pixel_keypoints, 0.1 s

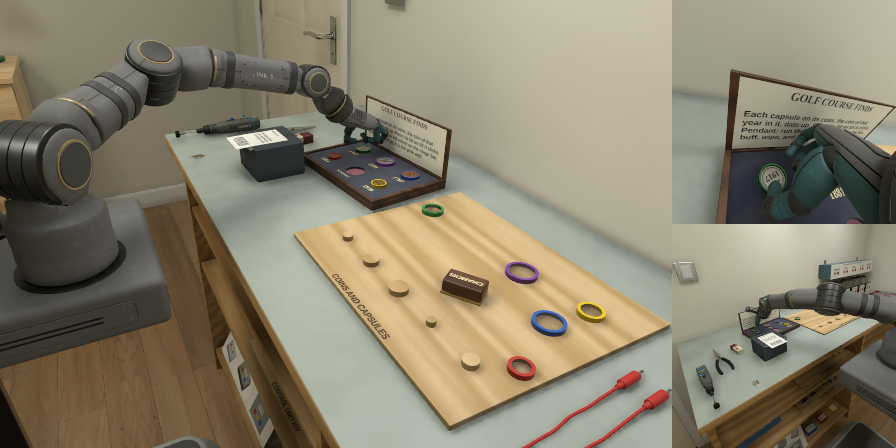R 68 -184 1161, 6 57 82, 99 6 -12, 23, tips 13 15 91, 14 64 91, 5 36 62. Base. Camera 456, 0 -87 -50

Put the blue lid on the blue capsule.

R536322445527382451549385448t498494500i499505500m500500500 B500500500
